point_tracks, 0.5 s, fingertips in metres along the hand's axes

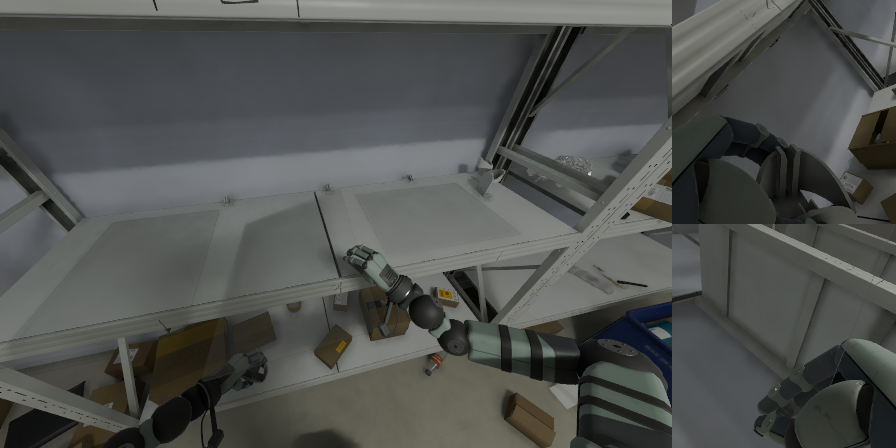R 30 82 532, -70 -26 66, -33 -71 -63, 0, tips 13 31 104, 18 41 105, 4 42 104, -11 42 103. L -217 399 612, 33 51 79, -43 83 -36, 45, tips 12 -8 104, 20 -67 105, 5 -65 105, -8 -36 47. Base. Head -6 39. Camera 1547, 0 -78 -63
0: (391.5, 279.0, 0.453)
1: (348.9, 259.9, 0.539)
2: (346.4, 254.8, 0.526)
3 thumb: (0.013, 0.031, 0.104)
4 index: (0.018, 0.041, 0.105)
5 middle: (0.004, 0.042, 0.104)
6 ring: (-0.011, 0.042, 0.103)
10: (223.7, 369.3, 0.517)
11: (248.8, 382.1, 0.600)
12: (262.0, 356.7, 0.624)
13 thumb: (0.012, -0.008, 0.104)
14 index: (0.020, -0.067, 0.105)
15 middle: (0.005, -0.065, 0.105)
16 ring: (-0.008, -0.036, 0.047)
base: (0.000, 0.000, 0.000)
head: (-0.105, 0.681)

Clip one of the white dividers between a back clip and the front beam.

0: (372.1, 242.5, 0.382)
1: (333.2, 232.0, 0.481)
2: (327.6, 226.7, 0.469)
3 thumb: (0.017, 0.063, 0.086)
4 index: (0.016, 0.025, 0.095)
5 middle: (0.004, 0.037, 0.100)
6 ring: (-0.009, 0.033, 0.098)
10: (223.6, 369.4, 0.517)
11: (250.2, 379.3, 0.603)
12: (260.5, 359.6, 0.621)
13 thumb: (0.015, -0.044, 0.094)
14 index: (0.019, -0.050, 0.102)
15 middle: (0.005, -0.048, 0.100)
head: (-0.103, 0.681)
